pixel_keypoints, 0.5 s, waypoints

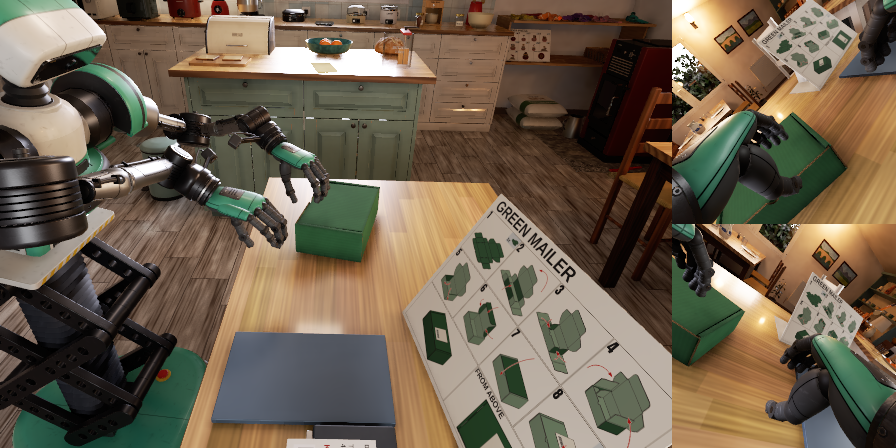R -143 30 857, 30 82 48, 94 -17 -30, 56, tips 15 11 124, 21 83 126, 4 82 125, -13 83 122, -27 85 109. L -73 -64 1016, 23 92 33, -84 1 54, 55, tips 15 -12 125, 21 -82 126, 4 -82 125, -13 -83 122, -28 -85 109. Base. Camera 1400, 3 -85 -52

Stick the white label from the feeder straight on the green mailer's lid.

R405444500t500500500i500500500m500500500r500500500 L456386500456460502483458498t500500500i500500500m500500500r500500500l500500500 B467434463
